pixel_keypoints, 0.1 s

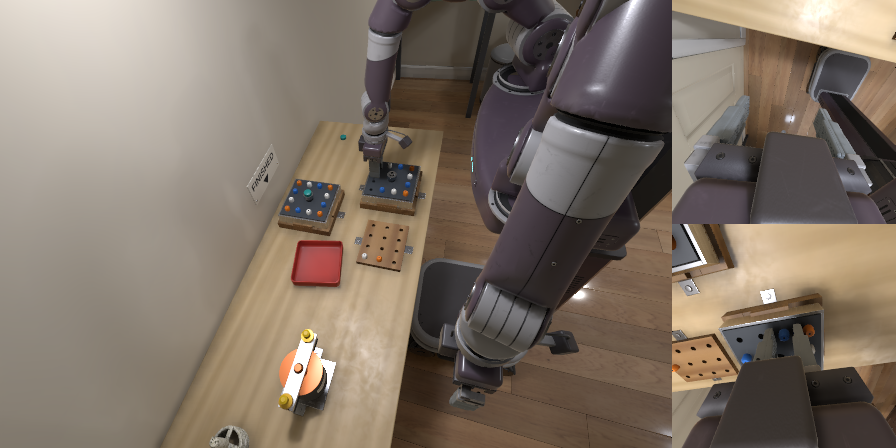R 122 -166 1006, 12 58 80, 30 -79 53, 27. L 195 216 505, 12 59 80, 28 -79 55, 94. Base. Camera 800, -12 -58 -80

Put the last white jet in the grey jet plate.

R538369496537423497541407497 L644673500 B500500500
